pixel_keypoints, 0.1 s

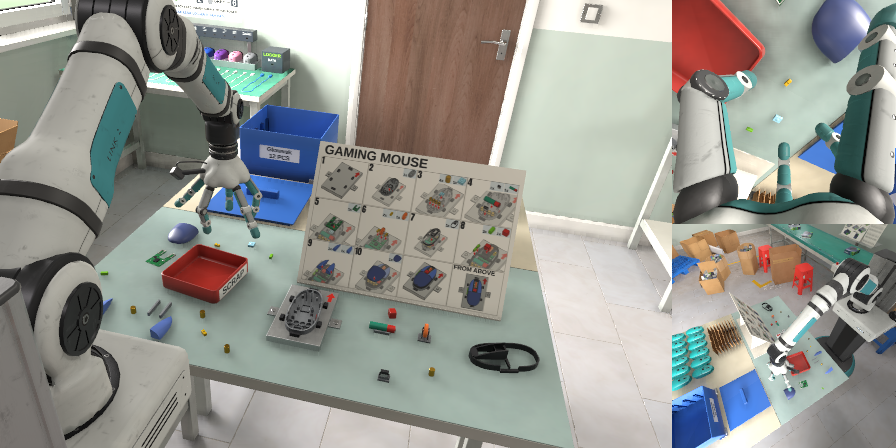R -245 -17 1159, -7 86 50, 52 -40 75, 95, tips 0 -61 147, 110 -36 132, 31 42 147, -31 43 147, -113 -37 129. Base. Camera 659, 7 -86 -50

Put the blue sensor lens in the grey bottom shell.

R393414501381501507408475496t500508500i502499498m493491495r507491497l501500501 B500500500
